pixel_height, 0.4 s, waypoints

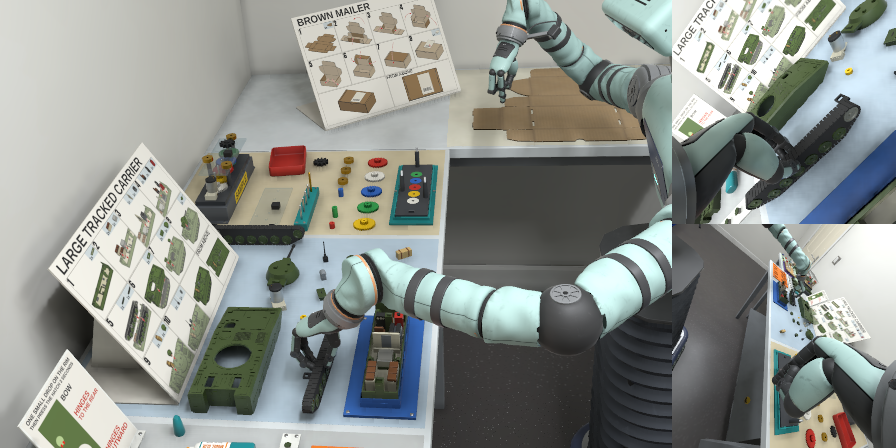R 292 718 1652, 0 100 0, -65 0 -76, 0, tips 17 37 68, 14 40 105, 5 36 63. L -103 876 1029, 1 100 0, 98 -1 -20, 10, tips 13 -27 104, 17 -49 105, 4 -50 105. Base. Camera 919, -4 52 85, 100 9 0

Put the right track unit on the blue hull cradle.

Rt500500500i500500500m500500500 L320334094500499501490t502480492i499513494m500506497 B500500500
